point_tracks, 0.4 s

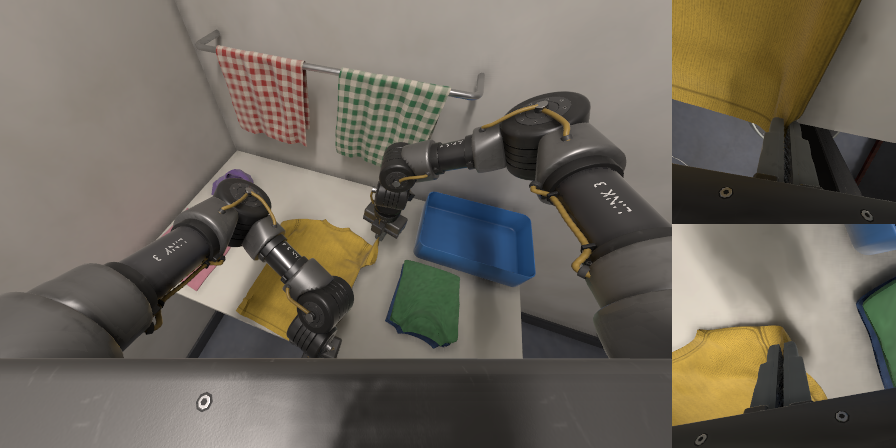R 136 36 765, 1 53 85, 79 51 -33, 3. L -45 322 645, 0 56 83, 94 29 -20, 3. Base. Head 0 56. Camera 758, 0 -56 -83
0: (385.1, 212.9, 0.663)
1: (375.9, 232.9, 0.768)
2: (382.2, 236.8, 0.761)
10: (314.4, 338.9, 0.545)
11: (321.8, 348.6, 0.642)
12: (313.6, 345.1, 0.647)
base: (0.000, 0.000, 0.000)
head: (0.001, 0.977)

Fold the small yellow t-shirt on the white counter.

0: (366.6, 205.4, 0.653)
1: (359.0, 224.5, 0.762)
2: (365.4, 227.5, 0.757)
10: (308.9, 336.3, 0.542)
11: (316.8, 346.3, 0.639)
12: (309.2, 343.1, 0.644)
